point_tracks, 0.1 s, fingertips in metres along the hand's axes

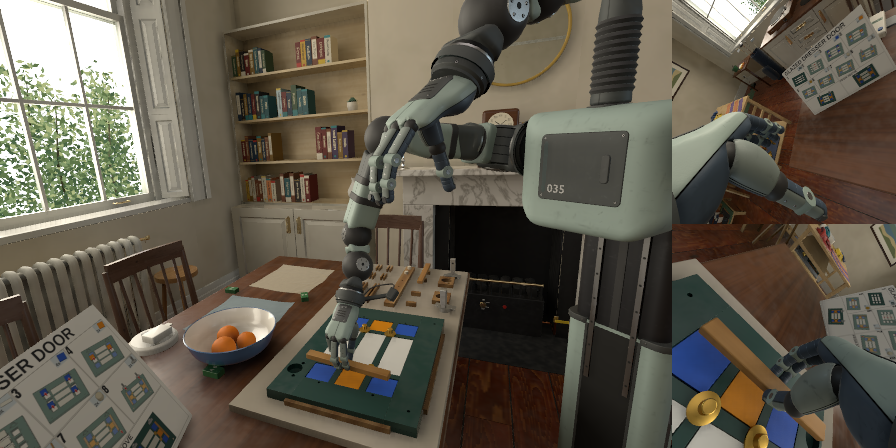R 23 289 747, 7 97 24, -49 24 -84, 15, tips 12 26 105, 20 53 105, 5 54 105, -9 36 46. L 87 -40 393, 6 97 23, 90 -15 42, 81, tips 13 10 103, 18 -89 104, 3 -89 105, -11 -90 102. Base. Camera 539, -6 -97 -23
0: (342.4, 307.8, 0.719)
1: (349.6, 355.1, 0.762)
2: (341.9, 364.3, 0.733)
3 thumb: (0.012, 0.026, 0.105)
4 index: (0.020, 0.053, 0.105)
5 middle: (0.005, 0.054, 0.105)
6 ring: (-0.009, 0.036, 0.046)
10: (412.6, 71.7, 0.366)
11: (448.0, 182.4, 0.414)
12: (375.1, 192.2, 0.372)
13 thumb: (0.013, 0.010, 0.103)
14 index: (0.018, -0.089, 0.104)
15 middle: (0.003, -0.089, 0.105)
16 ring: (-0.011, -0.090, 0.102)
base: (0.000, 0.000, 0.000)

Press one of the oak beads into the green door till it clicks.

0: (339.5, 317.9, 0.697)
1: (345.0, 367.9, 0.734)
2: (341.2, 374.0, 0.716)
3 thumb: (0.014, 0.046, 0.098)
4 index: (0.018, 0.042, 0.102)
5 middle: (0.004, 0.045, 0.102)
10: (412.5, 71.8, 0.366)
11: (448.1, 182.5, 0.414)
12: (375.2, 192.4, 0.372)
